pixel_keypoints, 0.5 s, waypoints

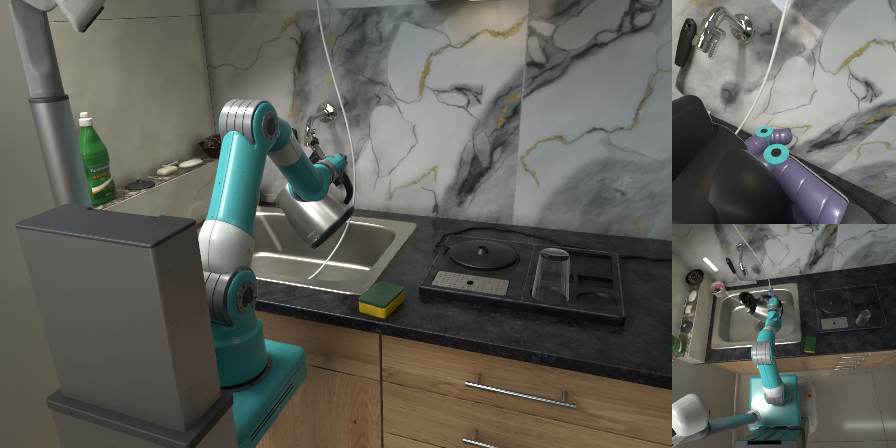R 23 -170 1392, 37 -37 85, 74 -45 -51, 0, tips 0 0 109, 10 -28 44, -10 -28 44. Camera 594, -5 -93 -36

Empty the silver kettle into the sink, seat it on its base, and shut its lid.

R534429471553408467560410467t500499500i500526479m500544475
